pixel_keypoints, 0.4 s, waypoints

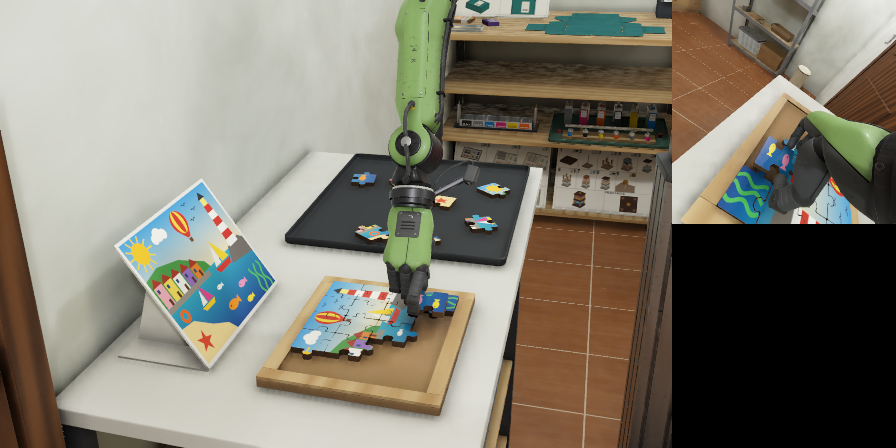R 121 114 1166, 9 88 47, -26 47 -84, 27, tips 16 19 107, 16 77 108, 7 45 63, -10 43 56. Base. Camera 623, -3 -91 -40

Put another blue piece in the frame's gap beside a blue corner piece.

R577506502582605496579623507t499508497i501490497m500500500r500500500 B500500511
